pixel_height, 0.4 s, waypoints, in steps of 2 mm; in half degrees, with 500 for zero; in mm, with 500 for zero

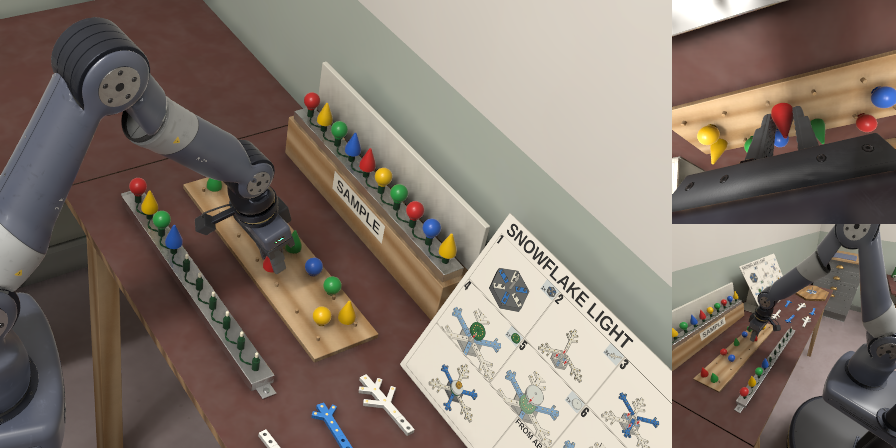R 37 1259 1324, 25 95 17, -57 0 82, 25. Camera 2113, 7 66 75, 99 -11 0

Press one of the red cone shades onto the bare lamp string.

R212242440500482500475
